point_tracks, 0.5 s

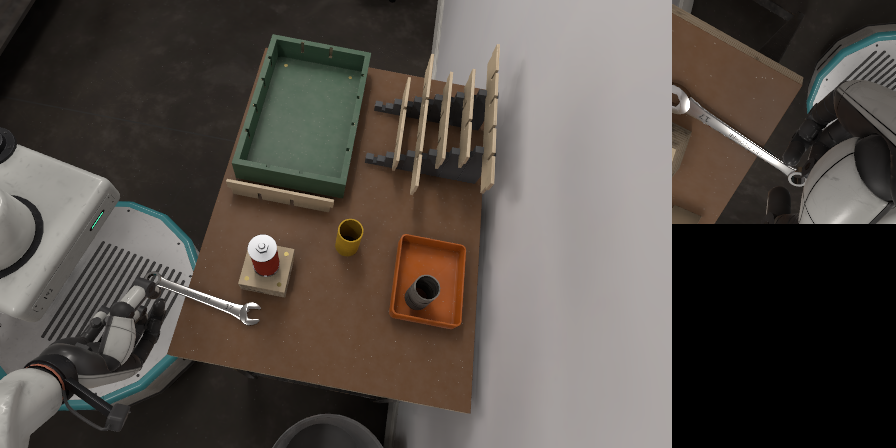R -290 111 721, 30 -74 61, -15 59 79, 14, tips 25 42 154, 24 92 157, 9 62 106, -14 57 94, -30 56 84. Camera 772, 7 -39 -92
0: (113.8, 358.3, 0.648)
1: (156.1, 285.7, 0.708)
2: (159.6, 295.4, 0.734)
3: (0.025, 0.042, 0.154)
4: (0.024, 0.092, 0.157)
5: (0.009, 0.062, 0.106)
6: (-0.014, 0.057, 0.094)
7: (-0.030, 0.056, 0.084)

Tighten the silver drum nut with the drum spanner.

0: (128.5, 363.6, 0.693)
1: (165.6, 293.0, 0.743)
2: (169.5, 300.4, 0.771)
3: (0.024, 0.041, 0.154)
5: (0.008, 0.062, 0.105)
7: (-0.030, 0.055, 0.085)
